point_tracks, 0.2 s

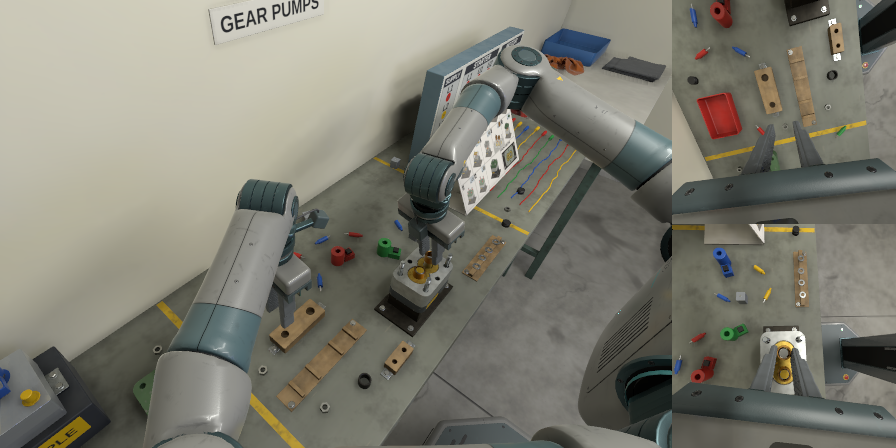R 211 66 850, 21 56 80, 63 55 -55, 26. L -104 162 702, -4 72 69, 69 53 -50, 34. Base. Camera 777, 4 -72 -69
0: (429.1, 222.9, 0.753)
1: (422.0, 246.8, 0.862)
2: (437.6, 259.0, 0.837)
10: (274.1, 269.9, 0.618)
11: (287.9, 320.7, 0.688)
12: (270.0, 301.9, 0.715)
base: (0.000, 0.000, 0.000)

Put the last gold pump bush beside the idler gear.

0: (428.2, 225.5, 0.757)
1: (422.8, 250.3, 0.864)
2: (435.0, 259.8, 0.844)
10: (274.2, 269.9, 0.618)
11: (287.9, 320.7, 0.688)
12: (270.0, 302.0, 0.715)
